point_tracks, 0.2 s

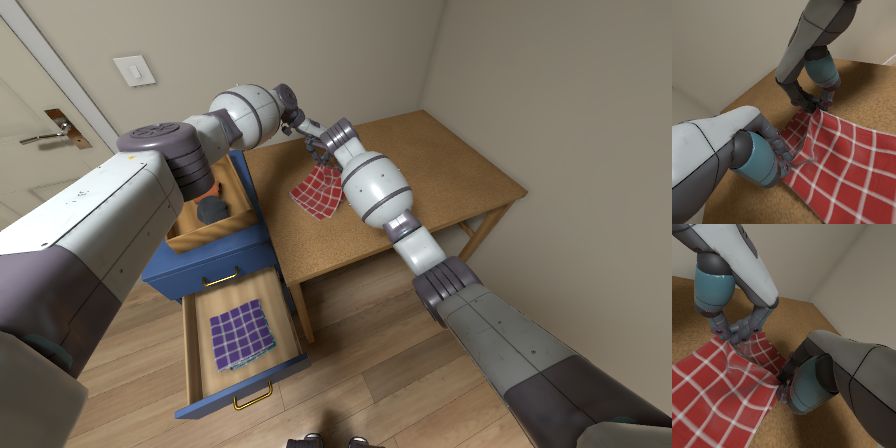R 47 -167 898, 0 63 78, 47 -69 56, 0, tips 22 51 151, 30 69 154, 6 67 152. L -57 -242 953, -1 62 79, -96 20 -17, 0, tips 21 -53 151, 30 -69 154, 6 -66 153. Base. Head 3 52. Camera 1493, 0 -62 -78
0: (349.7, 146.9, 0.805)
1: (346.9, 177.6, 0.893)
2: (349.4, 174.4, 0.904)
3: (0.022, 0.051, 0.151)
4: (0.030, 0.069, 0.154)
5: (0.006, 0.067, 0.152)
10: (318.6, 130.1, 0.859)
11: (317.4, 159.3, 0.951)
12: (322.5, 158.5, 0.955)
13: (0.021, -0.053, 0.151)
14: (0.030, -0.069, 0.154)
15: (0.006, -0.066, 0.153)
base: (0.000, 0.000, 0.000)
head: (0.060, 0.901)

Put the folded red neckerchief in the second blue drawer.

0: (349.9, 146.1, 0.811)
1: (347.1, 176.5, 0.899)
2: (349.6, 173.3, 0.910)
3: (0.025, 0.070, 0.143)
4: (0.029, 0.054, 0.148)
5: (0.006, 0.064, 0.151)
10: (318.9, 130.2, 0.860)
11: (317.6, 159.5, 0.952)
12: (322.8, 158.8, 0.955)
13: (0.024, -0.072, 0.144)
14: (0.029, -0.054, 0.148)
15: (0.007, -0.061, 0.150)
